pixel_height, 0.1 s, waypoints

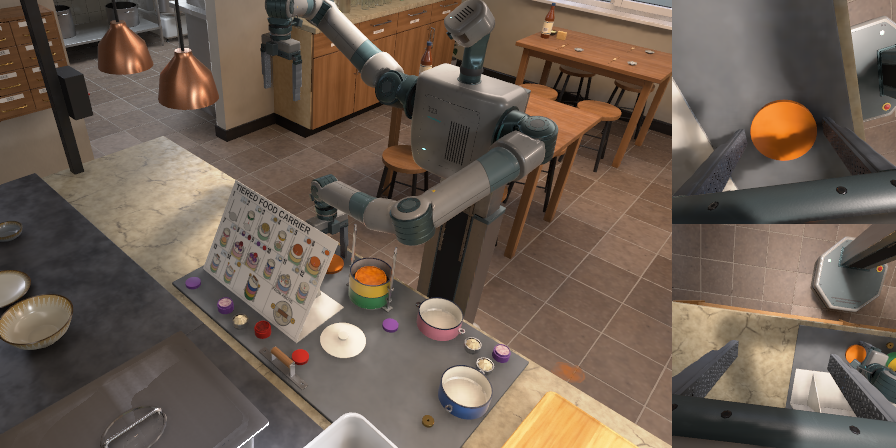R -147 644 1601, 0 100 0, 72 0 -69, 128. L 24 1075 1278, 8 99 -10, 79 0 61, 108. Base. Camera 1102, 3 59 81, 100 -4 0

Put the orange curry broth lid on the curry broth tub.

R281089459500500500500 L328260027501500501479 B500500500
